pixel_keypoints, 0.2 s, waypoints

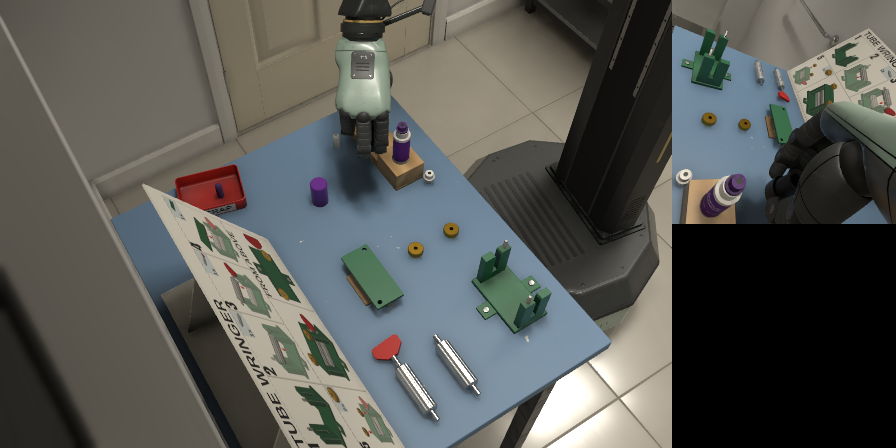R 59 -139 1194, 3 57 82, -7 82 -57, 19, tips 18 36 148, 31 73 149, 8 75 149, -13 52 67. Base. Camera 1036, -4 -56 -83

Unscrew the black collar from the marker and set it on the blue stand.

R531318531531387524528403531t502524493i498492497m500489495r500500500 B499500500
